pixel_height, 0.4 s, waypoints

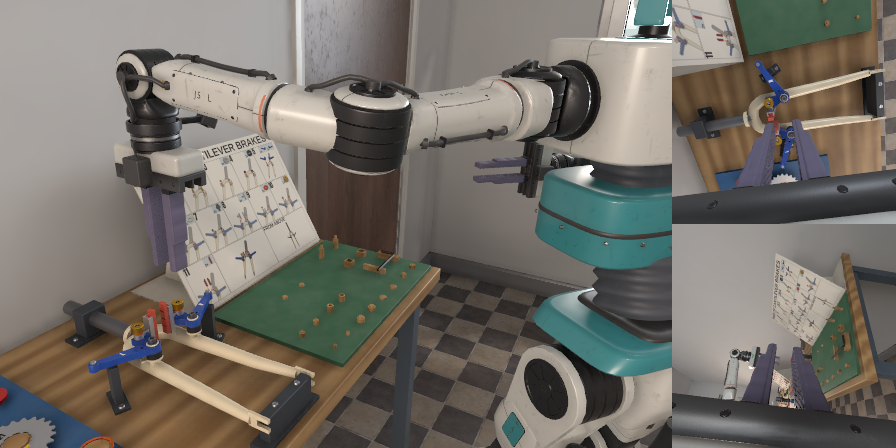R 338 315 1124, -97 0 -23, 0 100 0, 22. L -238 322 665, 0 100 0, 84 0 -54, 24. Base. Camera 513, 0 37 93, 100 -1 0

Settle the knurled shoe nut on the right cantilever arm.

L171260183500450500500
